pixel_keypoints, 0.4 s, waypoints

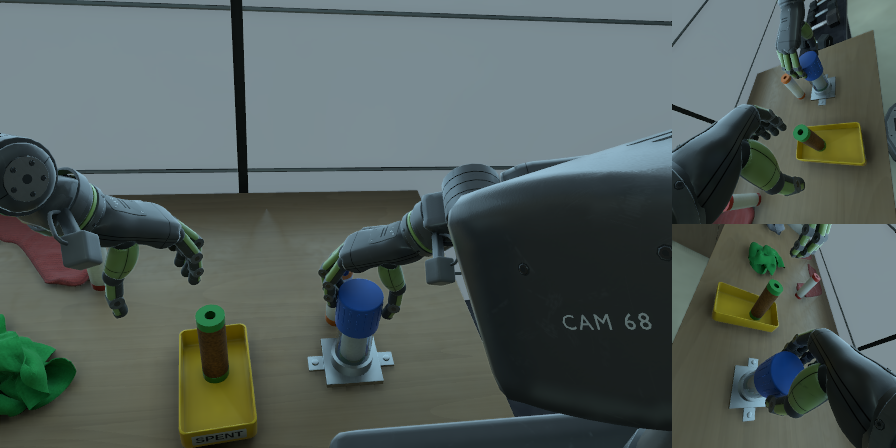R 34 109 731, -8 77 63, -96 -24 17, 60, tips 15 10 124, 21 85 125, 4 85 125, -12 84 121, -27 83 109. L -208 76 624, -8 77 63, -74 38 -56, 74, tips 15 -2 125, 21 -91 125, 4 -91 125, -12 -91 121, -28 -93 108. Base. Camera 671, 8 -78 -63

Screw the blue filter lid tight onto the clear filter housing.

R534517500544632494505604505t502526496i500486499m500492499r500495500l500497500 L306474500281625498359569502t500500500i500500499m500499500r500500500l501501500 B500500500
